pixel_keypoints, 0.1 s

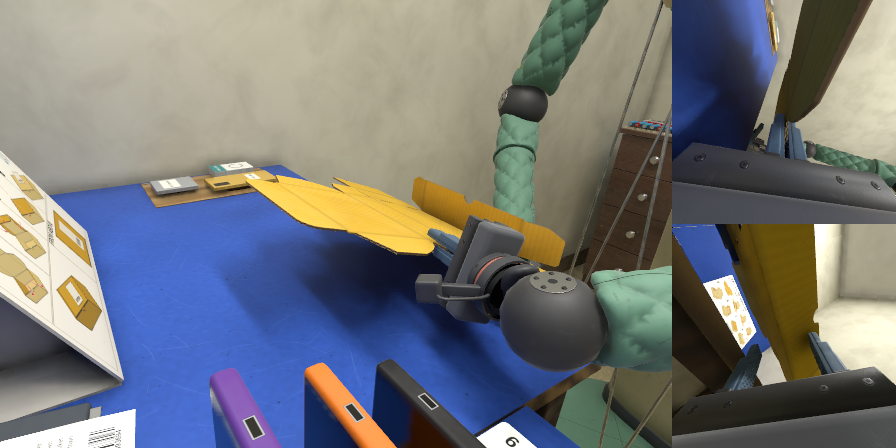R 204 5 773, -71 -51 -49, 58 -82 1, 66. L 134 22 586, -29 -32 90, 30 -93 -23, 2. Base. Camera 1145, 3 -92 -40

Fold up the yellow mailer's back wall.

R663556521615539530632491533 L654580500602513501597531499 B500500500
